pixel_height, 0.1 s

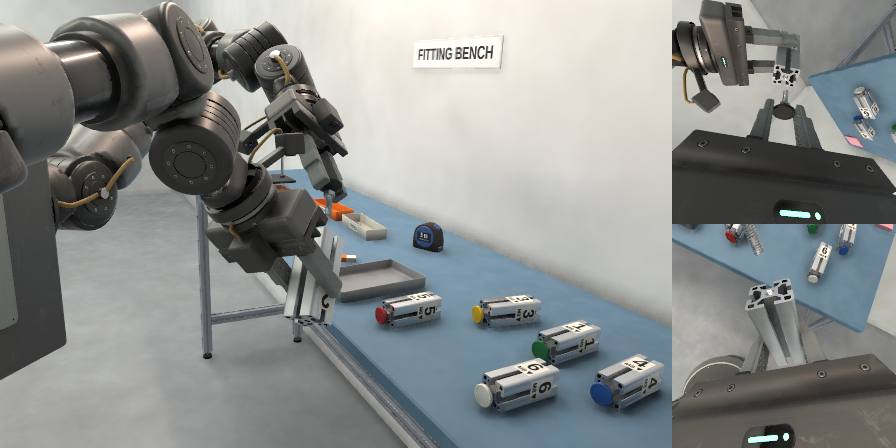R -20 225 583, 49 79 37, 82 -28 -50, 40. L -7 128 668, 31 57 -76, 55 54 63, 28. Camera 419, 1 26 97, 100 -2 0

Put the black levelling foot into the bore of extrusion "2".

R311284195500500500490 L325187287495499504472
